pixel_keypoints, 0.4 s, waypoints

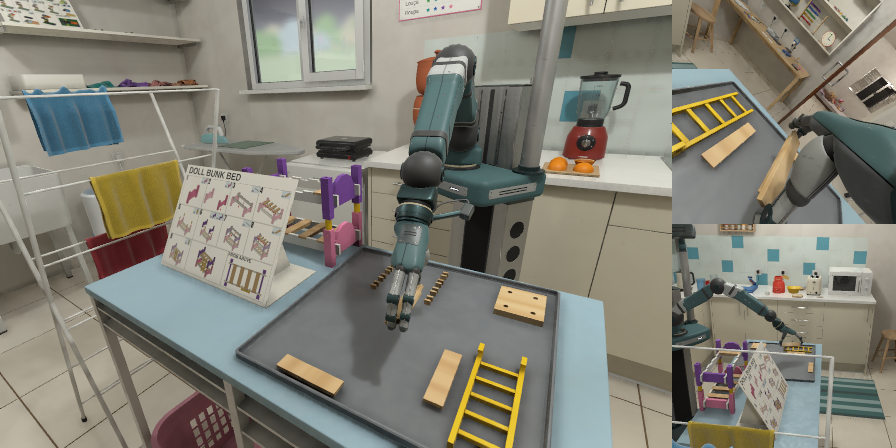R 125 136 588, 1 95 31, -42 28 -86, 96, tips 11 -15 118, 24 122 115, 4 115 121. Base. Camera 462, -4 -93 -37

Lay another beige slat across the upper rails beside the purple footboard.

R547454576546534569527566577t499506502i500501500m500491502 B500500499
